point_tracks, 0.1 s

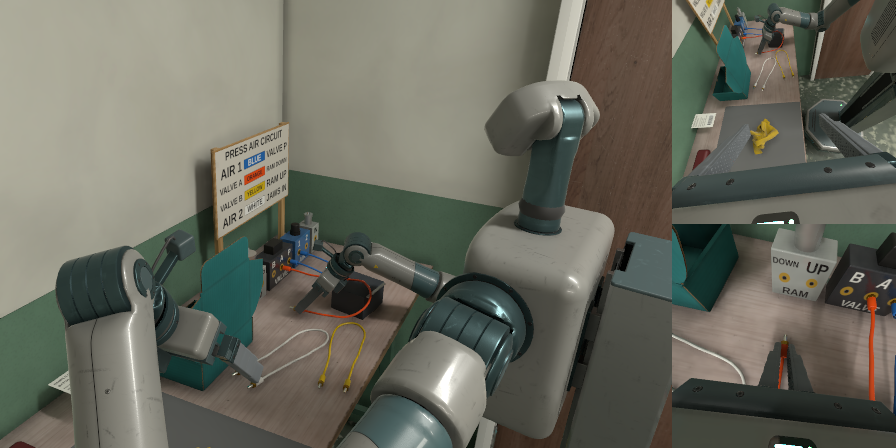R -98 234 1542, -60 65 47, 31 -35 88, 12. L -173 184 734, 16 47 87, 95 16 -27, 128. Base. Camera 1649, 5 -92 -39
0: (325.2, 280.1, 1.486)
1: (298.3, 308.4, 1.528)
2: (302.4, 302.9, 1.556)
10: (169.0, 332.4, 0.631)
11: (256.9, 371.9, 0.715)
12: (159.6, 346.9, 0.754)
base: (0.000, 0.000, 0.000)

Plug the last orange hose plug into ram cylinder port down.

0: (324.8, 265.7, 1.474)
1: (297.5, 294.3, 1.515)
2: (300.2, 291.5, 1.533)
10: (168.9, 332.4, 0.630)
11: (256.7, 371.9, 0.714)
12: (159.5, 346.8, 0.754)
